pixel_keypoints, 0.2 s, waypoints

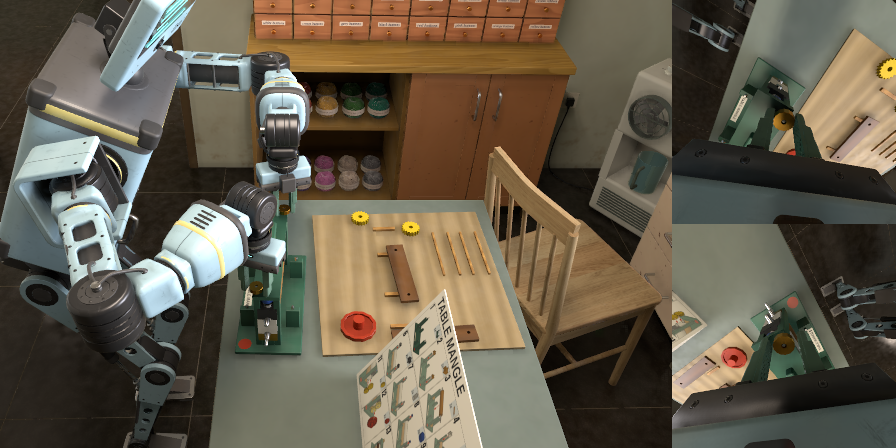R -159 124 1293, -4 75 65, -95 -23 20, 36. L -118 -36 1481, -4 76 65, 94 -19 27, 27. Base. Camera 1128, 4 -76 -65

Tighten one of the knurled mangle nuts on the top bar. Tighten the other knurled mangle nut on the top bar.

R417525500434596500406586500 L447411500460471501435479499 B500500500
